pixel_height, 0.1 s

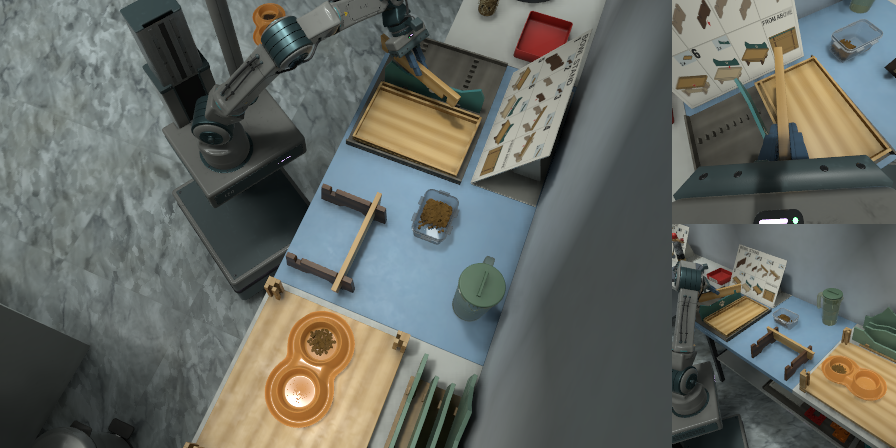R 190 1334 1037, 44 76 -47, -74 1 -67, 13. Base. Camera 1502, -3 92 39, 100 4 0

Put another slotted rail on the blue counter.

R409083170500516502487 B500500500
